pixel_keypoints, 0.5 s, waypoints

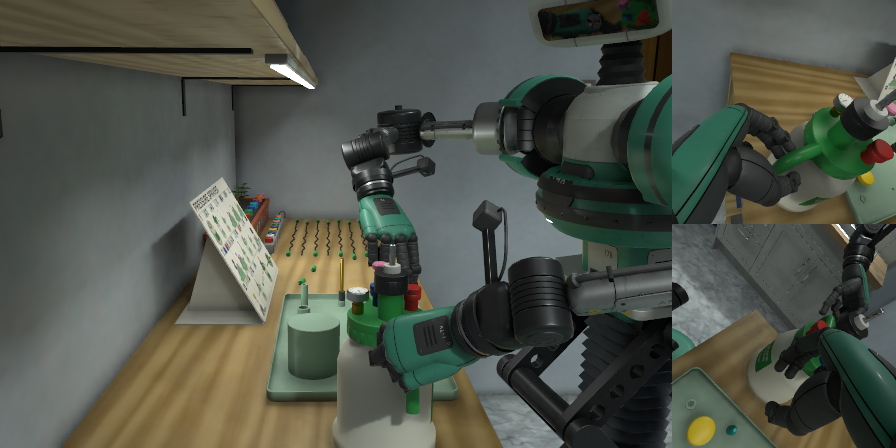R 93 92 937, 0 98 20, 30 19 -94, 34, tips 15 22 124, 24 71 125, 6 71 125, -10 40 66, -21 39 60. L 92 152 729, 8 41 91, 99 -15 -1, 21, tips 15 -29 124, 24 -64 126, 6 -65 125, -10 -41 66, -21 -39 59. Base. Camera 474, 1 -98 -20

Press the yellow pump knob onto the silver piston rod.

R555572591545667582563681596t500500500r500500500l500500500 L579648500590683500560691500t500500500i500500500m500500500r500500499l500500500 B500500500
